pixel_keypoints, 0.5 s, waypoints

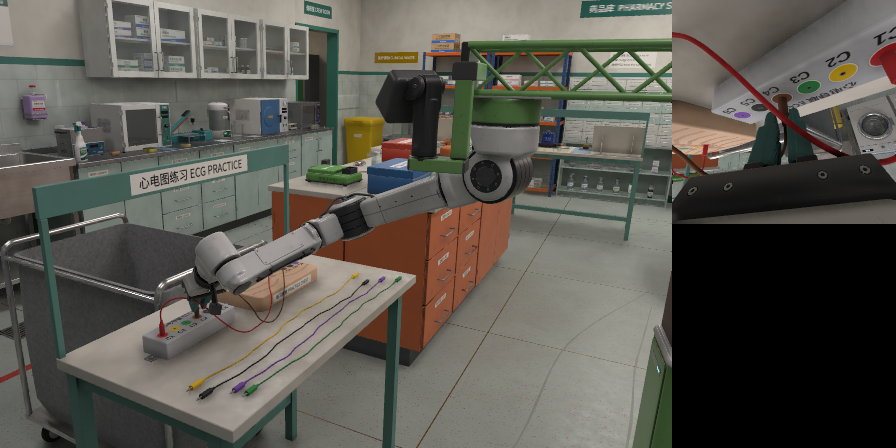R -342 197 1311, -37 60 71, -81 16 -56, 14. Base. Camera 625, 1 -96 -26

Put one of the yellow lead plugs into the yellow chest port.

R376546475373587475361593474 B500500500
